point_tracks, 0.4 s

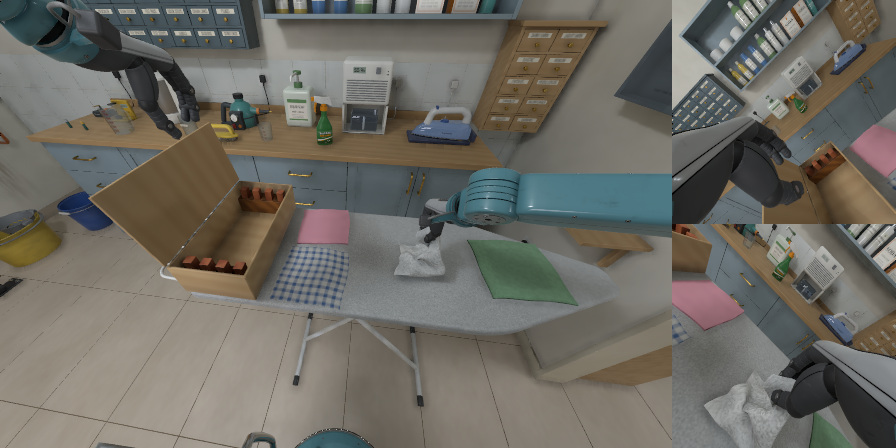R 221 31 540, 0 73 68, 6 -68 73, 0, tips 16 42 122, 21 56 124, 4 57 124. L -256 -170 373, 3 58 82, -9 81 -57, 36, tips 15 -21 124, 21 -72 126, 4 -72 125. Base. Head 6 43. Camera 1397, 0 -73 -68
0: (443.0, 195.5, 0.458)
1: (427.5, 239.1, 0.533)
2: (425.5, 233.1, 0.548)
3: (0.016, 0.042, 0.122)
4: (0.021, 0.056, 0.124)
5: (0.004, 0.057, 0.124)
10: (124.3, 27.9, 0.275)
11: (173.0, 130.4, 0.357)
12: (189.2, 111.9, 0.389)
13: (0.015, -0.021, 0.124)
14: (0.021, -0.072, 0.126)
15: (0.004, -0.072, 0.125)
base: (0.000, 0.000, 0.000)
head: (0.101, 0.752)

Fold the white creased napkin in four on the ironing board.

0: (460.6, 187.1, 0.426)
1: (441.7, 234.6, 0.501)
2: (438.4, 228.3, 0.516)
3: (0.017, 0.054, 0.117)
4: (0.020, 0.046, 0.120)
5: (0.005, 0.053, 0.122)
10: (124.4, 27.8, 0.275)
11: (173.0, 130.4, 0.357)
12: (189.3, 111.7, 0.389)
13: (0.016, -0.022, 0.124)
15: (0.004, -0.073, 0.125)
